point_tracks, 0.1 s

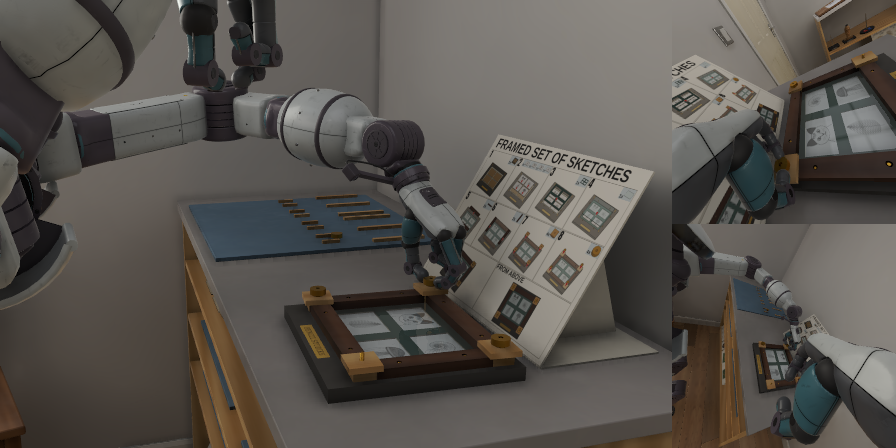R -96 -122 672, 0 97 24, 38 -22 90, 16, tips 24 32 133, 26 84 135, 8 55 93. L 159 101 1198, 1 97 23, -65 -17 74, 8, tips 24 -38 133, 26 -77 135, 9 -55 79. Base. Camera 427, 0 -97 -24
0: (227.0, -46.8, 0.643)
1: (220.9, 92.3, 0.655)
2: (240.8, 90.0, 0.688)
3: (0.024, 0.032, 0.133)
4: (0.026, 0.084, 0.135)
5: (0.008, 0.055, 0.093)
10: (433.1, 212.9, 1.170)
11: (425.6, 282.1, 1.209)
12: (438.2, 286.1, 1.188)
13: (0.024, -0.038, 0.133)
14: (0.026, -0.077, 0.135)
15: (0.009, -0.055, 0.079)
base: (0.000, 0.000, 0.000)

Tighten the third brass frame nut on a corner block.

0: (227.2, -46.4, 0.643)
1: (220.9, 92.6, 0.655)
2: (240.9, 90.3, 0.688)
5: (0.009, 0.055, 0.093)
10: (434.5, 213.6, 1.170)
11: (429.3, 283.3, 1.205)
12: (435.6, 286.7, 1.188)
13: (0.024, -0.044, 0.130)
14: (0.027, -0.071, 0.132)
15: (0.009, -0.054, 0.080)
